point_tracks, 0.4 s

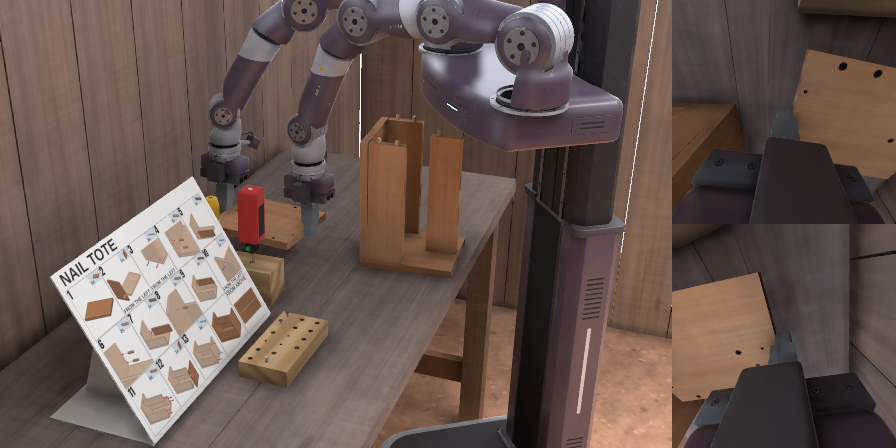R -241 -34 2016, -4 90 43, -89 -23 40, 0. L -53 11 1929, 2 91 41, -89 -17 42, 0. Base. Camera 1663, 0 -91 -42
0: (223.7, 156.1, 1.965)
1: (228.3, 208.5, 2.012)
2: (220.6, 206.5, 2.020)
10: (307.8, 174.7, 1.880)
11: (305.6, 227.4, 1.934)
12: (314.0, 229.1, 1.925)
base: (0.000, 0.000, 0.000)

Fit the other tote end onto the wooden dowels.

0: (224.5, 125.6, 1.935)
1: (231.0, 179.6, 1.981)
2: (223.1, 178.0, 1.990)
10: (304.3, 138.8, 1.852)
11: (300.6, 192.8, 1.907)
12: (309.1, 194.6, 1.899)
